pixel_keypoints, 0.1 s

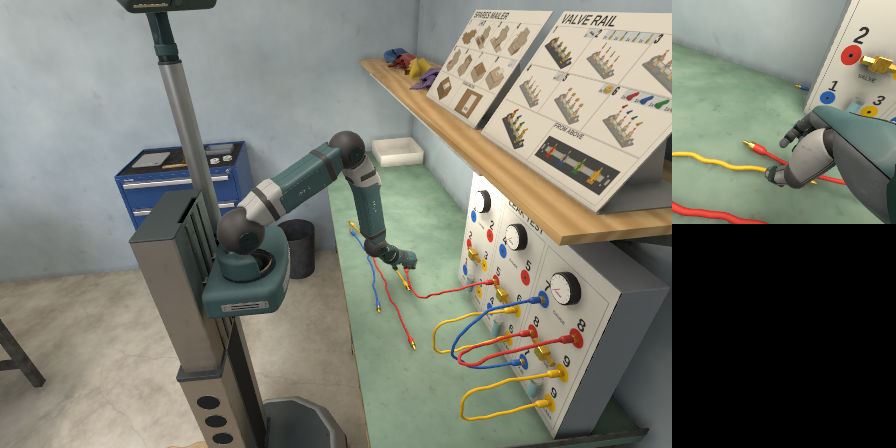R 249 161 1353, 4 53 84, 100 -6 -1, 21, tips 15 22 124, 15 72 125, 7 44 75. Base. Camera 909, -6 -85 -52

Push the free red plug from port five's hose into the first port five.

R572542509564564509572563509t500505500i500495500m500500500 B500500500
